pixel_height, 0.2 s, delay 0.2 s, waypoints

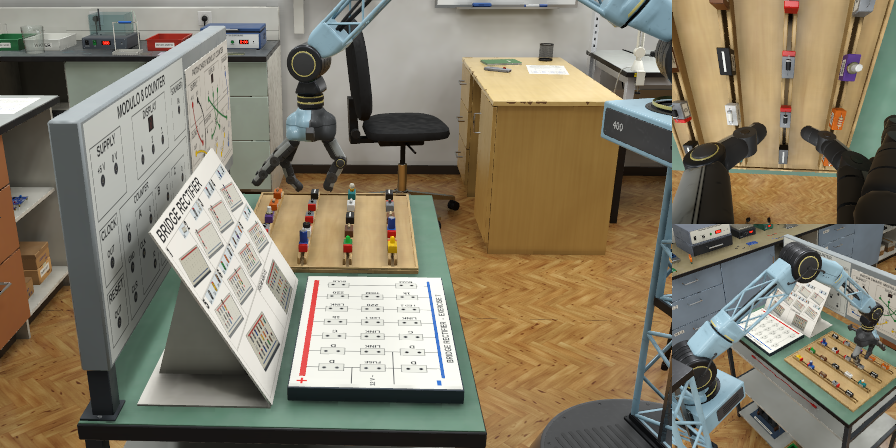R -56 543 1716, 1 100 0, -100 1 5, 46, tips 0 -36 176, 30 125 157, 0 33 178, -30 125 157. Camera 630, 0 35 94, 100 1 0

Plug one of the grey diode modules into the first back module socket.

R311184081500499501500t500500501i500500499m500500500r500500499
